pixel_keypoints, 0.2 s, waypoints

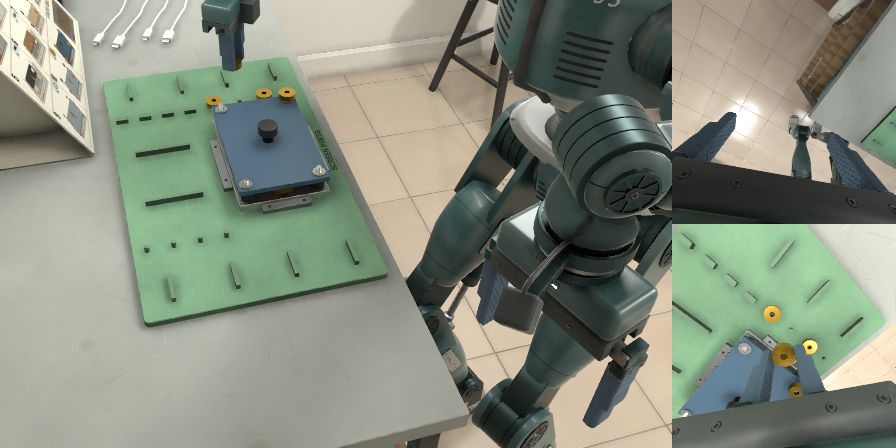R -169 -273 1320, -3 72 70, 30 -66 69, 27. L 166 107 648, -3 72 70, -58 -58 57, 110. Base. Camera 842, 3 -72 -70

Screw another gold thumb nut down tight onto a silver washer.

R386159480390265488390255474 L739544500
